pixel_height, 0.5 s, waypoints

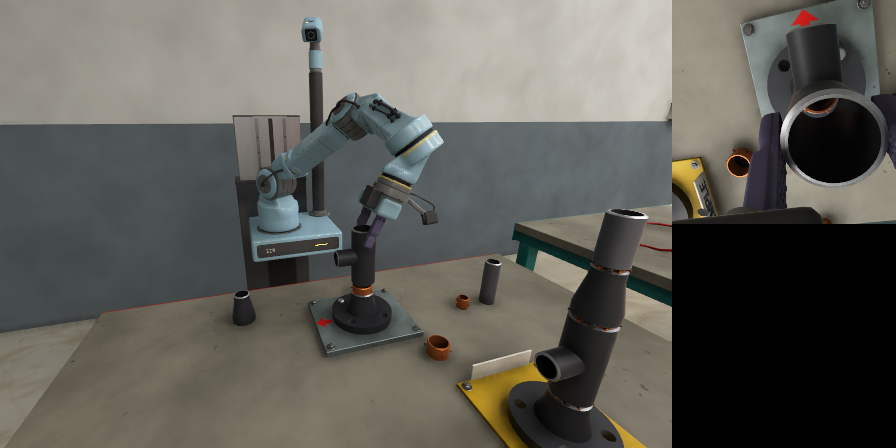R 59 211 528, -40 91 -13, -29 1 96, 48. Base. Camera 406, 0 32 95, 100 0 0

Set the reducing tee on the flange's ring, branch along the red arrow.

R366242189500500500490 B500500500
